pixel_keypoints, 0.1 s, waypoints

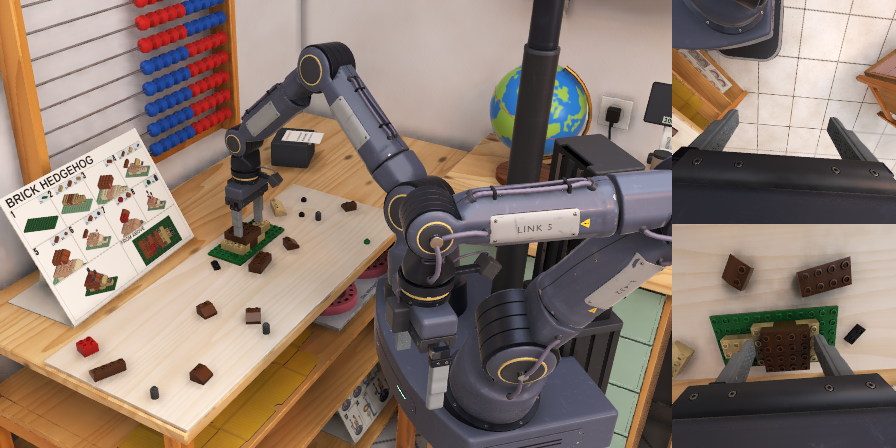R -210 0 1891, -2 87 50, -48 43 -76, 72. L 108 191 1039, -1 87 50, 26 48 -84, 110. Base. Camera 1021, 1 -87 -50

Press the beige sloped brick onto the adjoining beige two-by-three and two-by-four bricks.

R414418508426471510406498505 L588603500598764500564670500 B500500500
